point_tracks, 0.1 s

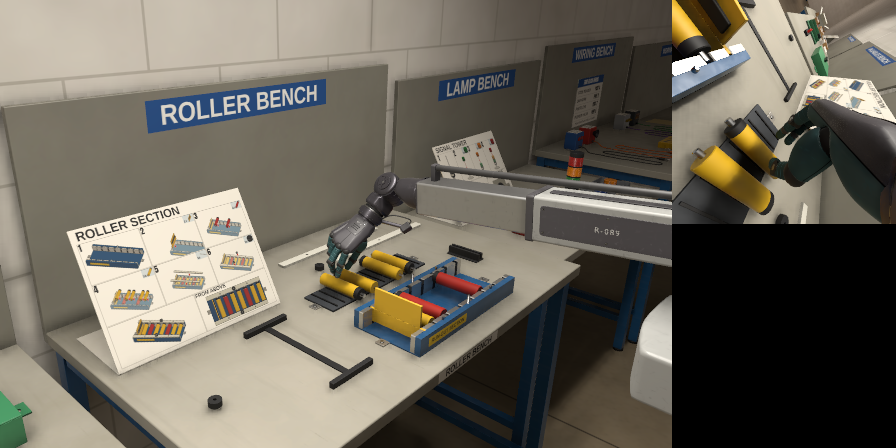R 16 110 1489, -28 79 55, -67 25 -70, 30, tips 15 25 122, 24 71 123, 6 70 123, -8 32 79, -18 32 70. Base. Camera 704, 1 -94 -35
0: (355.5, 229.5, 1.423)
1: (347.8, 264.1, 1.507)
2: (334.5, 270.2, 1.472)
3: (0.015, 0.025, 0.122)
4: (0.024, 0.071, 0.123)
5: (0.006, 0.070, 0.123)
6: (-0.008, 0.032, 0.079)
7: (-0.018, 0.032, 0.070)
base: (0.000, 0.000, 0.000)

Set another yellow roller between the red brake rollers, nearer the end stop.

0: (355.3, 233.8, 1.426)
1: (348.8, 267.5, 1.513)
2: (333.7, 274.5, 1.474)
3: (0.015, 0.022, 0.122)
4: (0.024, 0.073, 0.122)
5: (0.006, 0.074, 0.123)
6: (-0.008, 0.031, 0.078)
7: (-0.017, 0.032, 0.070)
